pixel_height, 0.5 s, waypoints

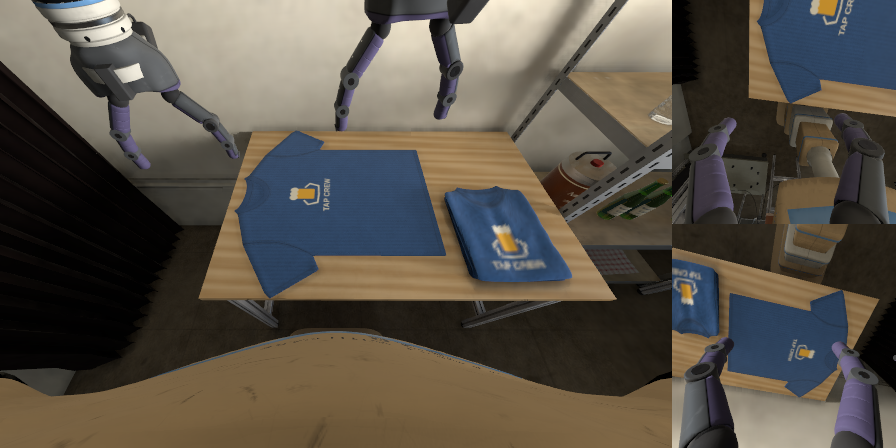R 72 166 275, 1 100 -1, -98 1 -17, 118, tips 0 -68 147, 0 67 148. L -231 234 275, 0 100 0, 98 0 17, 118, tips 0 68 147, 0 -66 148. Base. Head 0 57. Camera 645, 0 84 54, 100 0 0

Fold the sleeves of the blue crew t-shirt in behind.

R409148402501469501489t500506499i500496498 L202172347500469500477t500487502i500516501 B500500500
